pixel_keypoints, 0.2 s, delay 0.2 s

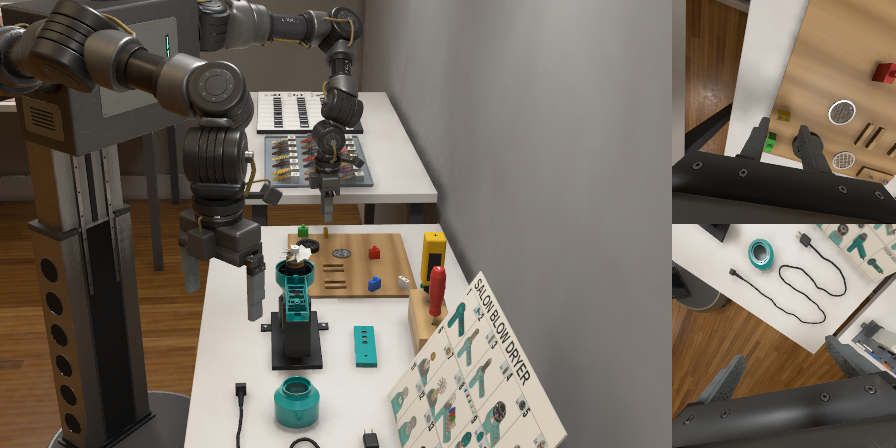R -158 101 1067, -2 91 42, 80 27 -53, 110. L -24 -26 1983, -3 91 42, 17 42 -89, 40. Base. Camera 900, 2 -90 -43

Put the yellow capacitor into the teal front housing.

R383490500 L490436506492506509487492505 B500500500
